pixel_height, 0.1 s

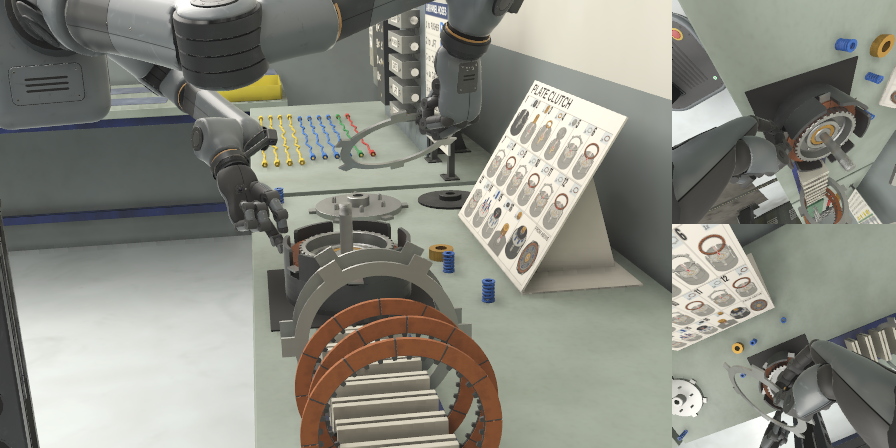R 125 214 1206, -49 44 75, 23 90 -37, 0, tips 17 39 123, 24 53 124, 6 51 124, -13 42 57. L -108 371 1275, 49 -7 -87, -3 -100 7, 0, tips 35 -78 95, 30 -110 121, 6 -40 65, -13 -38 59. Base. Camera 493, -1 29 96, 100 4 0

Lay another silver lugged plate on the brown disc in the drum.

R404122273516498511500t506536480i499482491m500482488r500499500 L275213123500500500500t500500500i500502501m500500500r500500500 B500500500
